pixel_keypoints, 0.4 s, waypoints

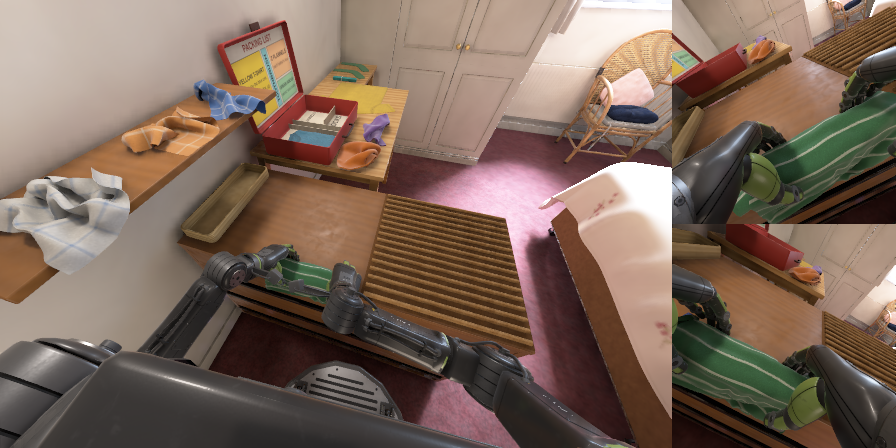R -7 177 642, -19 52 83, 30 -78 55, 74, tips 15 7 126, 21 94 127, 4 98 125, -13 96 122, -28 96 107. L -141 141 671, 24 63 74, -30 77 -56, 69, tips 15 -10 126, 21 -91 127, 4 -96 125, -13 -95 122, -28 -95 107. Base. Head 12 50. Camera 1309, 0 -64 -77

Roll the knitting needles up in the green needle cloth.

R503579489490621502501567499t500488498i500504498m500501501r500503500l499503499 L432545490445597501459547501t500514498i500493499m500497500r500493500l500496498 B500500500 E499500
